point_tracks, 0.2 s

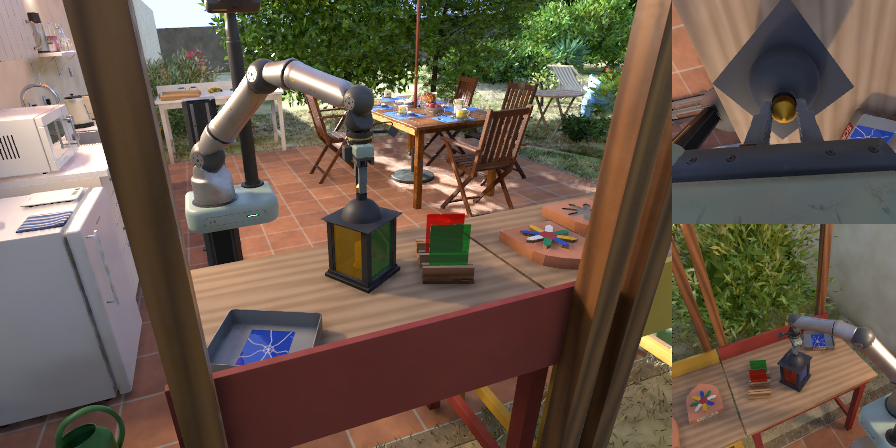R 67 -101 1142, 5 91 41, 19 39 -90, 27. Camera 649, -4 -91 -41
0: (358.8, 141.3, 1.093)
1: (357.8, 182.7, 1.163)
2: (362.1, 188.2, 1.121)

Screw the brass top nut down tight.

0: (359.3, 141.1, 1.093)
1: (361.1, 184.1, 1.151)
2: (359.5, 186.5, 1.133)
